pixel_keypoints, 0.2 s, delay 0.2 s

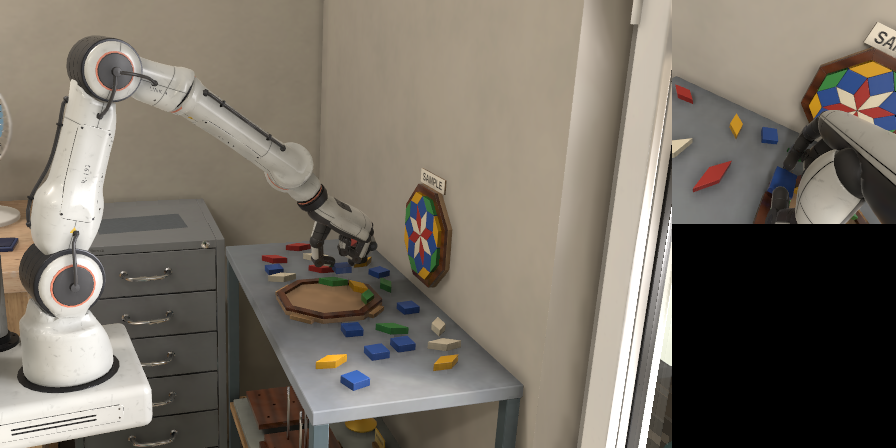R 12 94 1701, -7 87 48, 97 -6 24, 15, tips 24 42 155, 25 92 157, 9 63 89, -14 60 80, -31 59 72. Base. Camera 618, 3 -96 -28

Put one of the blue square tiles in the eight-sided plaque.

R511505475502578476511577474t501504499i500496498m500499500r500500500l501500500 B500500500
